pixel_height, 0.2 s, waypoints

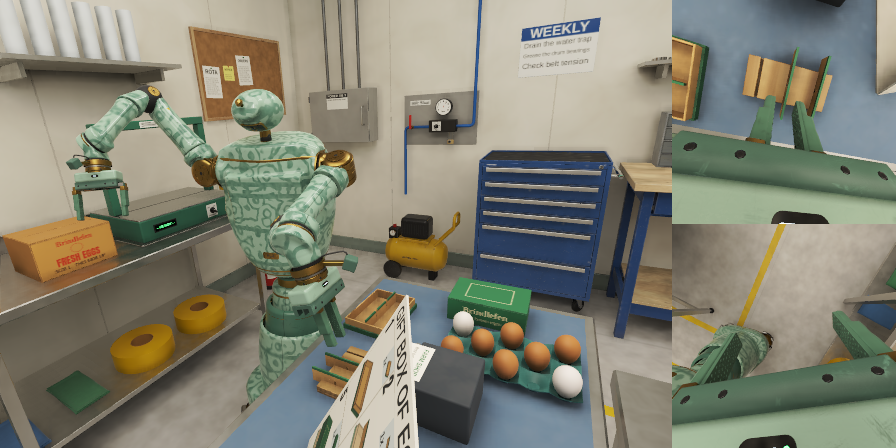R -686 255 998, 6 94 -33, -99 1 -14, 110. L -29 421 598, 28 95 -16, -51 1 -86, 22. Base. Camera 501, -2 31 95, 100 6 0

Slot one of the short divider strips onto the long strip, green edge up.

R102213247499500501500 L337351047500502500500 B500500500
